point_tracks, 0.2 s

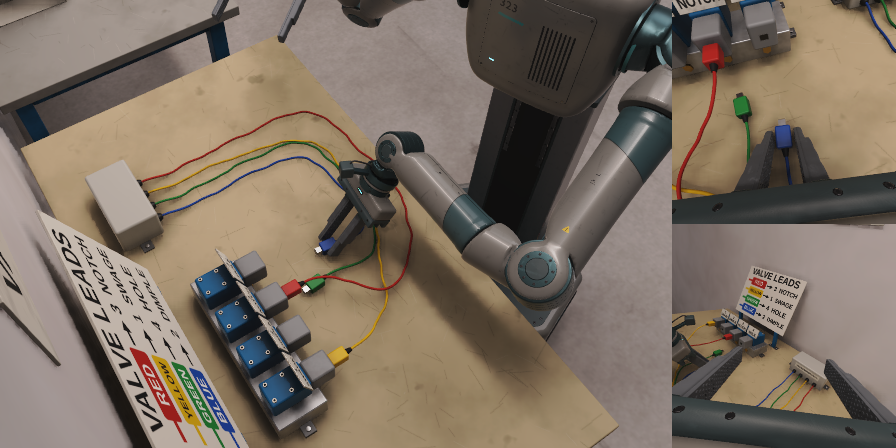R -168 -390 1347, -36 90 -24, -93 -34 14, 128. L -11 38 1409, -50 67 56, -45 -75 49, 31. Camera 2044, -1 -54 -84
0: (272.5, -27.4, 1.376)
1: (283.7, 34.3, 1.337)
2: (214.3, 11.6, 1.358)
10: (359.9, 201.5, 1.342)
11: (323.9, 232.3, 1.421)
12: (335.2, 251.4, 1.396)

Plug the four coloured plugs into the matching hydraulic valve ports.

0: (272.6, -27.3, 1.376)
1: (283.8, 34.4, 1.337)
2: (214.4, 11.6, 1.357)
10: (360.1, 201.7, 1.342)
11: (327.4, 238.1, 1.414)
12: (331.9, 245.7, 1.404)
